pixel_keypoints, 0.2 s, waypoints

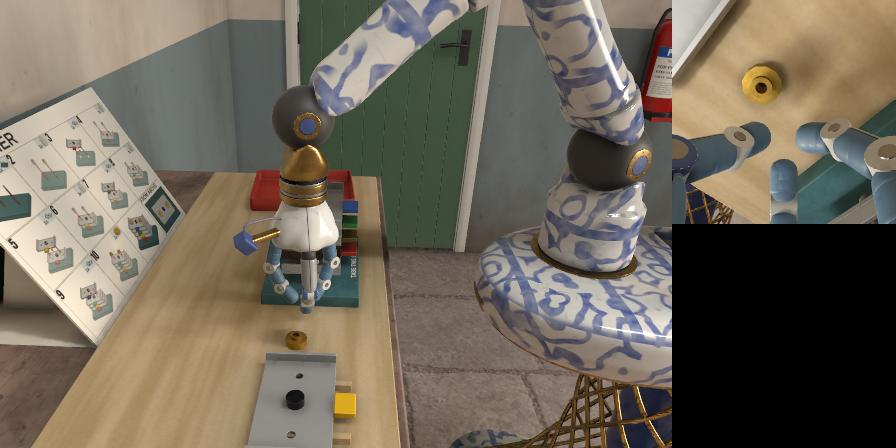R -44 101 728, -2 89 45, -20 -44 88, 18, tips 0 -18 146, 15 9 145, -14 8 145. Base. Camera 487, 2 -89 -45

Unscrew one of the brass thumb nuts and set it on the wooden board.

R467491499470617502466597497t500503500i497498499m503499499 B500500500
